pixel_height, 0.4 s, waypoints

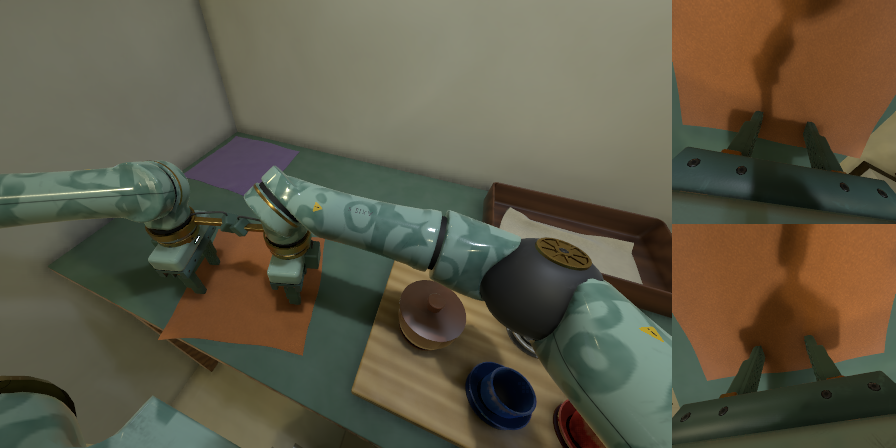R -72 435 252, 0 100 0, 8 0 100, 53. L -253 435 273, 0 100 -1, -9 -1 -100, 54. Base. Head 22 47. Camera 449, 0 73 68, 100 0 0

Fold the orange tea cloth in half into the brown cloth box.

R297283010499500500494 L206273010499500500493 B500500500
